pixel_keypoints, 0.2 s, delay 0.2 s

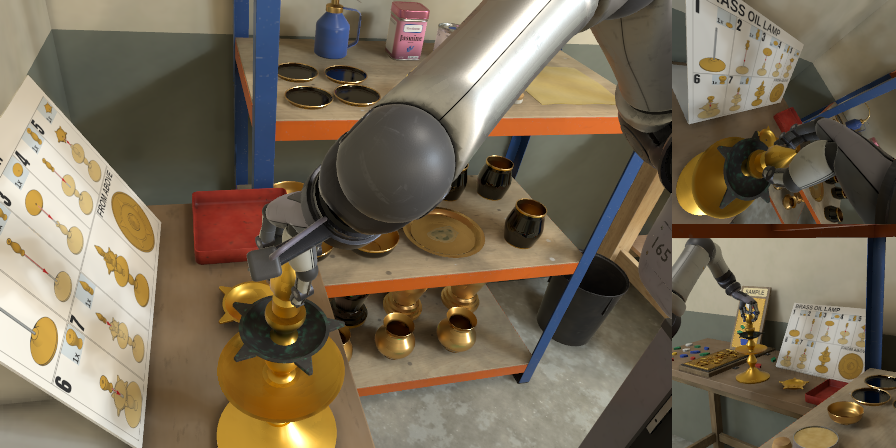R -44 52 480, -11 79 60, -50 -57 66, 26, tips 13 20 104, 20 58 105, 5 59 105, -8 34 54. Base. Camera 578, 10 -80 -60

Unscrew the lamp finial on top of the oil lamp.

R460414500466594520438572481t501515497i498491497m499493498r500500497 B500500500
